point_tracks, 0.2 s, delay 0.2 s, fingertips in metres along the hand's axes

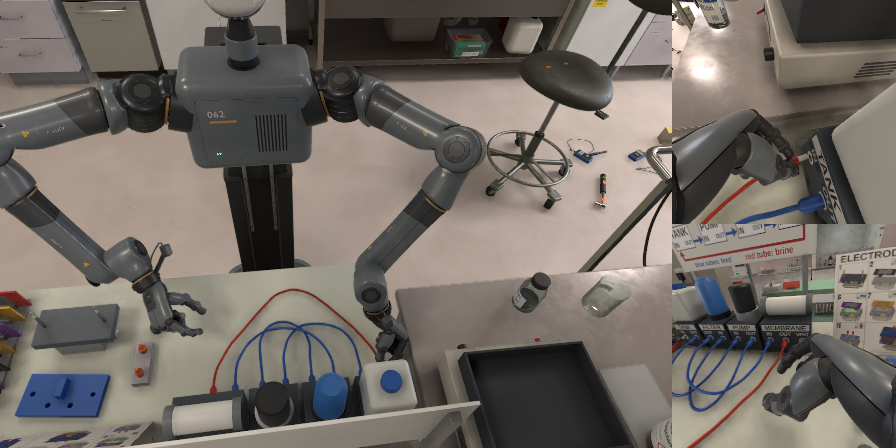R -337 236 1048, 63 45 63, 5 79 -62, 19, tips 26 20 124, 26 72 125, 6 40 65, -13 38 59. L 117 337 1058, -28 93 23, -84 -13 -52, 0, tips 21 -33 125, 24 -57 125, 6 -40 65, -13 -38 59. Base. Camera 1937, 6 -62 -78
0: (150.4, 304.4, 0.972)
1: (196.3, 313.6, 1.060)
2: (193.9, 328.7, 1.036)
3 thumb: (0.026, 0.020, 0.124)
4 index: (0.026, 0.072, 0.125)
5 middle: (0.006, 0.040, 0.065)
6 ring: (-0.013, 0.038, 0.059)
10: (398.8, 318.1, 1.031)
11: (379.9, 361.8, 1.053)
12: (386.3, 361.5, 1.063)
13 thumb: (0.021, -0.033, 0.125)
14 index: (0.024, -0.057, 0.125)
15 middle: (0.006, -0.040, 0.065)
16 ring: (-0.013, -0.038, 0.059)
base: (0.000, 0.000, 0.000)

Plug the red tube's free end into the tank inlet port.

0: (150.3, 304.1, 0.972)
1: (196.2, 313.3, 1.060)
2: (193.8, 328.6, 1.036)
10: (384.6, 305.5, 1.050)
11: (378.0, 351.6, 1.072)
12: (384.1, 349.6, 1.083)
13 thumb: (0.022, -0.037, 0.124)
14 index: (0.024, -0.052, 0.124)
16 ring: (-0.013, -0.038, 0.060)
